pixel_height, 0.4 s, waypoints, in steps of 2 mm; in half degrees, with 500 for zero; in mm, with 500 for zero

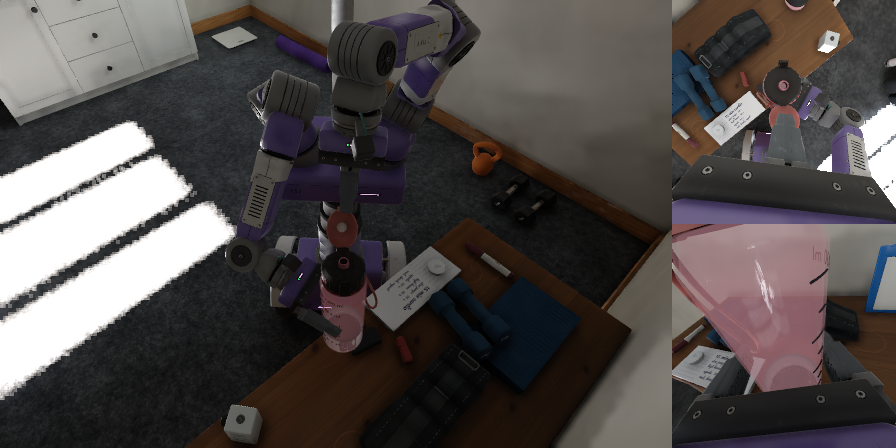R 15 716 386, 86 31 -41, -43 0 -90, 85. L 17 469 443, -8 96 -27, -99 -4 13, 0. Camera 1691, 0 76 65, 100 0 0

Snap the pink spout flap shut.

R300342486500517500490 L299228592451505506501
